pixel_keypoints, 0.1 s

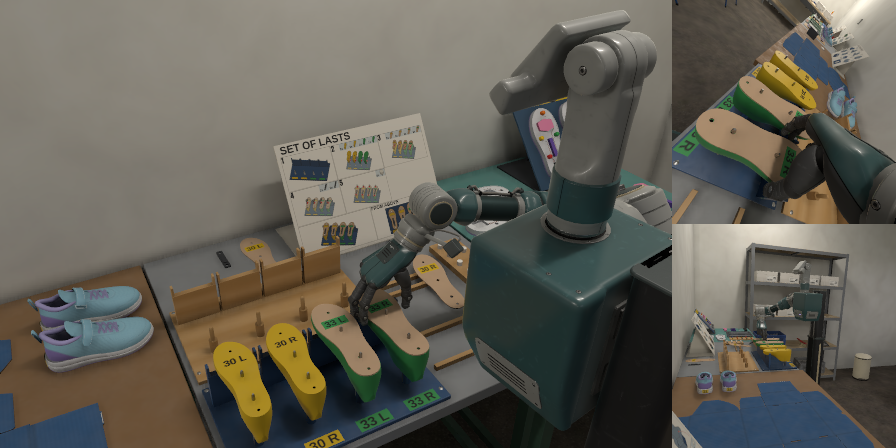R 91 163 1168, 2 85 53, -91 24 -34, 78, tips 16 0 125, 24 93 125, 7 94 125, -10 42 59, -22 41 53. Base. Camera 880, -3 -84 -53

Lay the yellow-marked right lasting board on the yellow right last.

R548547498570612499522636497t499500500i500500500m500500500r500500504l501499503 B500500500
